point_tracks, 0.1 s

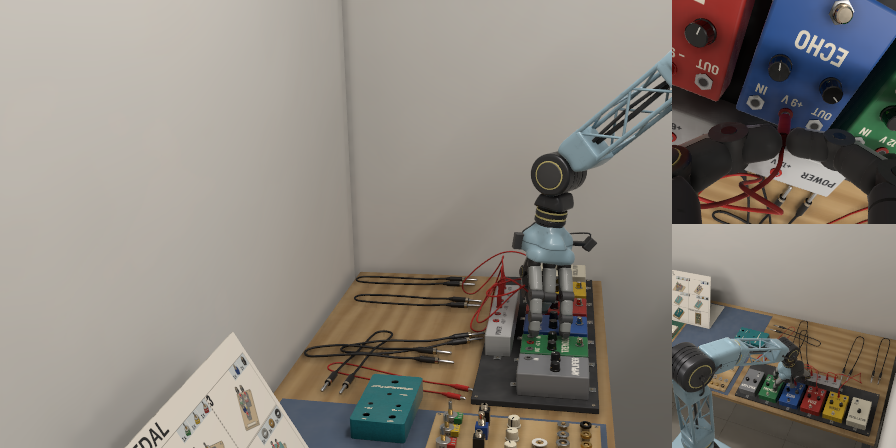R 395 164 1704, -10 94 31, 10 32 -94, 2, tips 0 -14 158, 30 95 176, 0 12 160, -30 95 176. Base. Camera 722, -5 -96 -27
0: (543.5, 249.0, 1.667)
1: (531.2, 303.0, 1.715)
2: (534.8, 307.6, 1.694)
3: (0.000, -0.014, 0.158)
4: (0.030, 0.095, 0.176)
5: (0.000, 0.012, 0.160)
6: (-0.030, 0.095, 0.176)
base: (0.000, 0.000, 0.000)

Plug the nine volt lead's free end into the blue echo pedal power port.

0: (544.0, 248.2, 1.666)
1: (531.5, 302.5, 1.713)
2: (534.7, 306.6, 1.694)
3: (0.000, 0.001, 0.148)
5: (0.000, -0.010, 0.146)
